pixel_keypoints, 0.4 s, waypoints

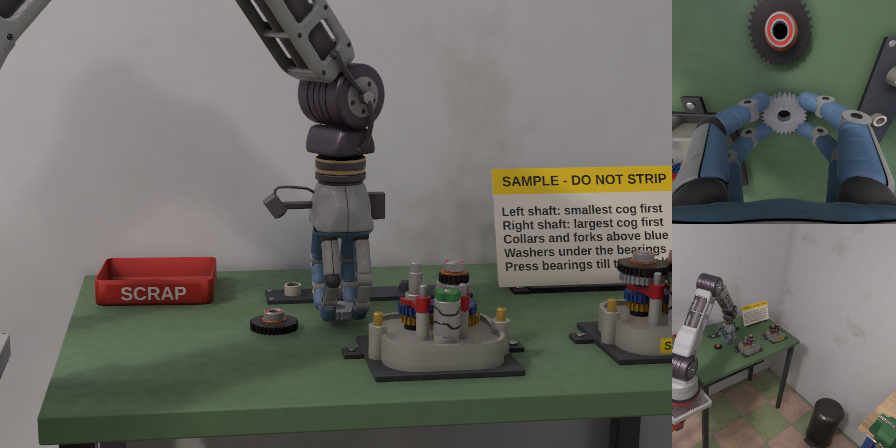R 5 95 1346, 0 98 21, -19 -21 96, 29, tips 19 -22 146, 18 23 146, -18 22 146, -18 -22 146. Camera 406, 0 -98 -21

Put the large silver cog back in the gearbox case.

R521375468524532474518521464t499513496i500481493m500481493r500518494
